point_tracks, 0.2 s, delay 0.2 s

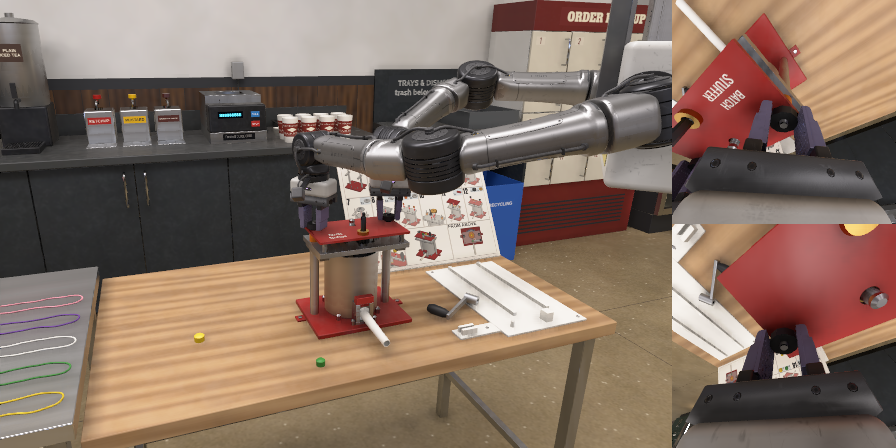R 128 -26 1250, -1 94 33, -100 -1 0, 30. L -51 -4 1186, -1 95 32, -89 -16 43, 30. Base. Camera 631, 1 -95 -33
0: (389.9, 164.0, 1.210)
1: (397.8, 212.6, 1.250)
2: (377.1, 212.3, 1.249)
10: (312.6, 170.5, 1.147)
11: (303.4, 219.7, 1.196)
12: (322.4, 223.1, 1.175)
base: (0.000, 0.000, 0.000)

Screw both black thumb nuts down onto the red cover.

0: (389.9, 164.0, 1.210)
1: (391.8, 212.4, 1.250)
2: (383.2, 212.3, 1.250)
10: (312.7, 170.5, 1.147)
11: (309.2, 220.5, 1.191)
12: (316.6, 222.2, 1.180)
